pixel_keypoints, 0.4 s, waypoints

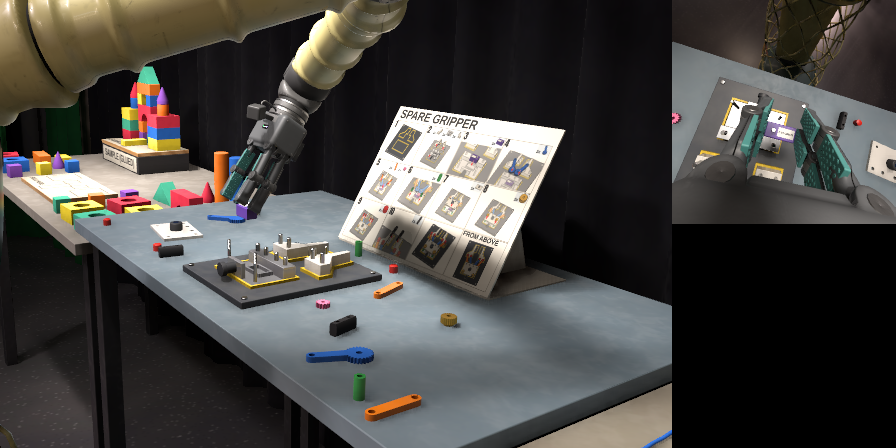R -156 -49 1261, -48 87 -10, -57 -22 79, 39. Base. Camera 408, 2 -97 -25

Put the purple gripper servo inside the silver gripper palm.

R456417476423512487418508464 B500500500
